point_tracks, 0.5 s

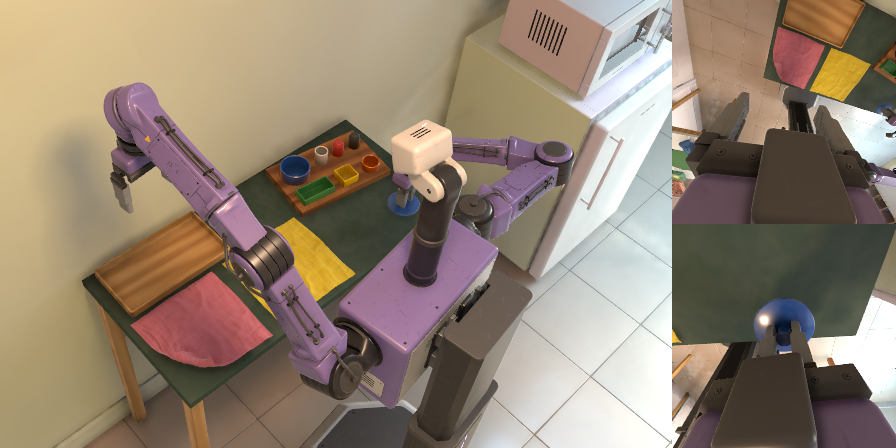R 187 -69 2119, -7 62 78, 64 -58 51, 21. L -360 -66 1477, -7 63 78, 63 -58 52, 94. Base. Camera 1672, 7 -63 -78
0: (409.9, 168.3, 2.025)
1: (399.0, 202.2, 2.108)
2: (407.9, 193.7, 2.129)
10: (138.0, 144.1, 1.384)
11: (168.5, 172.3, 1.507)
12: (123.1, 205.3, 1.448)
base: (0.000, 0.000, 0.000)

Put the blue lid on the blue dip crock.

0: (365.5, 147.5, 2.035)
1: (359.0, 180.0, 2.123)
2: (363.5, 176.0, 2.134)
10: (137.5, 143.9, 1.385)
11: (168.1, 172.1, 1.507)
12: (122.7, 205.2, 1.448)
